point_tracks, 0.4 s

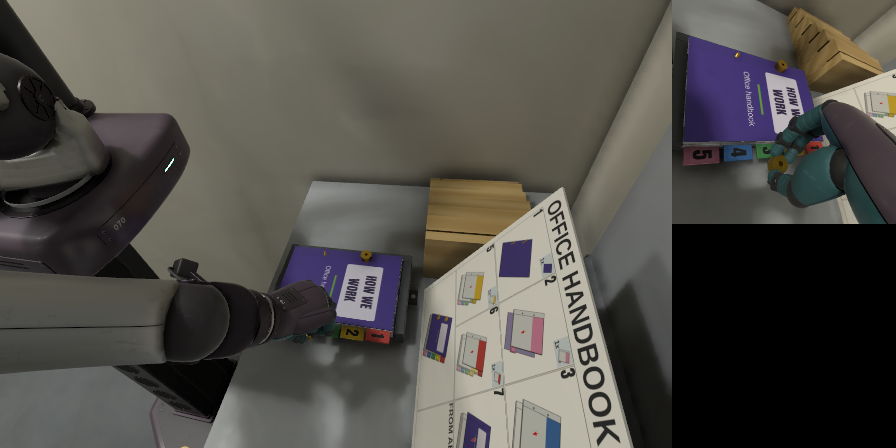R -43 160 549, 14 68 72, 71 -57 40, 12, tips 15 33 124, 24 60 125, 6 61 125, -10 43 56, -22 41 51. Base. Camera 586, -13 -68 -72
0: (288.9, 284.5, 0.463)
1: (299.0, 335.7, 0.543)
2: (314.7, 321.1, 0.556)
3: (0.015, 0.033, 0.124)
4: (0.024, 0.060, 0.125)
5: (0.006, 0.061, 0.125)
6: (-0.010, 0.043, 0.056)
7: (-0.022, 0.041, 0.051)
base: (0.000, 0.000, 0.000)

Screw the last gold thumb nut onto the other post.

0: (301.2, 208.3, 0.530)
1: (312.4, 262.5, 0.611)
2: (318.1, 253.8, 0.622)
3: (0.016, 0.046, 0.120)
4: (0.023, 0.055, 0.123)
5: (0.006, 0.054, 0.122)
7: (-0.021, 0.041, 0.051)
